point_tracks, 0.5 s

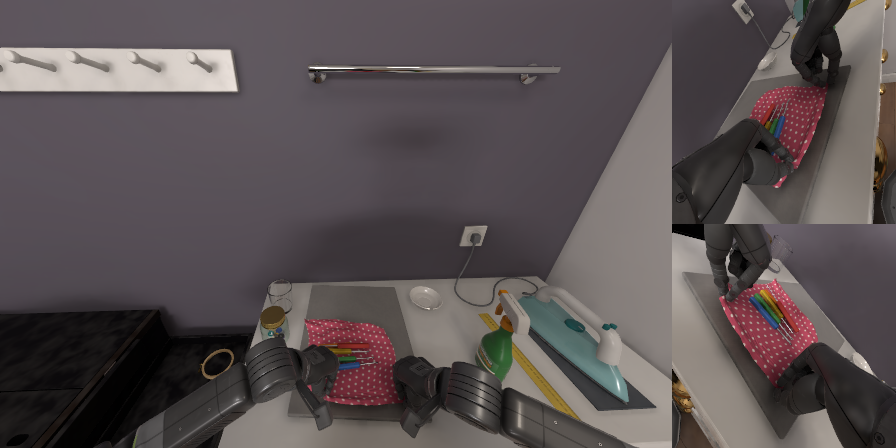R 155 397 511, 0 90 45, -40 -41 82, 0, tips 15 38 124, 16 56 126, 6 44 74, -10 40 66, -22 39 60. L -26 378 512, 0 90 44, -66 33 -67, 0, tips 15 -42 125, 20 -52 126, 6 -45 63, -10 -43 56, -22 -42 51. Base. Camera 822, 0 -90 -44
0: (410.9, 364.8, 0.457)
1: (406.0, 401.7, 0.503)
2: (400.3, 392.6, 0.519)
3: (0.015, 0.038, 0.124)
4: (0.016, 0.056, 0.126)
5: (0.006, 0.044, 0.074)
6: (-0.010, 0.040, 0.066)
7: (-0.022, 0.039, 0.060)
10: (322.3, 355.3, 0.459)
11: (320.5, 392.3, 0.505)
12: (326.6, 385.0, 0.519)
13: (0.015, -0.042, 0.125)
14: (0.020, -0.052, 0.126)
15: (0.006, -0.045, 0.063)
16: (-0.010, -0.043, 0.056)
17: (-0.022, -0.042, 0.051)
base: (0.000, 0.000, 0.000)

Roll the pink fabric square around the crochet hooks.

0: (410.9, 365.0, 0.458)
1: (406.1, 402.0, 0.503)
2: (400.4, 392.9, 0.520)
4: (0.016, 0.055, 0.125)
7: (-0.021, 0.039, 0.060)
10: (322.0, 356.8, 0.460)
11: (320.3, 393.5, 0.507)
12: (326.3, 386.3, 0.520)
13: (0.016, -0.058, 0.119)
14: (0.019, -0.035, 0.119)
16: (-0.011, -0.042, 0.056)
